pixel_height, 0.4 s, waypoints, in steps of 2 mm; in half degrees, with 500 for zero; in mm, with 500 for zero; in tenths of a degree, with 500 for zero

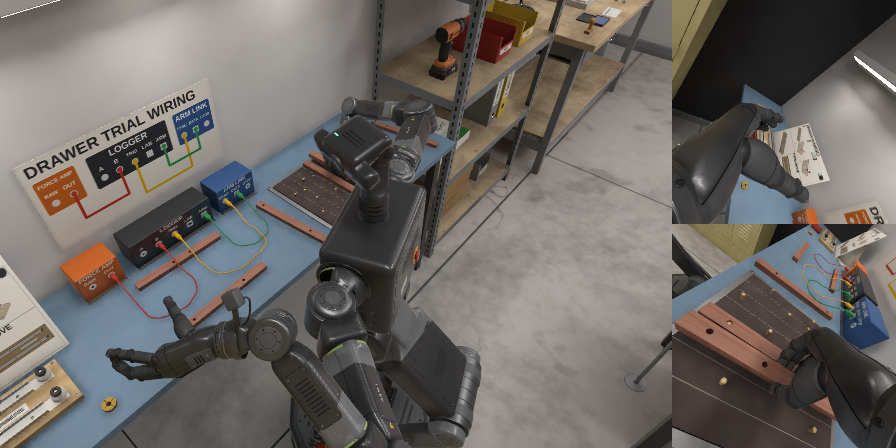R 16 1125 1397, 4 100 -5, -64 -1 -77, 22, tips 15 27 124, 21 63 126, 4 64 125, -13 63 122, -28 60 109. L -318 685 434, -81 14 57, 56 -9 82, 96, tips 15 12 123, 21 -106 124, 4 -106 125, -13 -107 122, -28 -104 102. Base. Camera 1994, 0 71 70, 100 0 0

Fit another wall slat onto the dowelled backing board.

R339168435500500500485t499521493i499488496m499495498r500495498 L142327654500500500500 B500500500
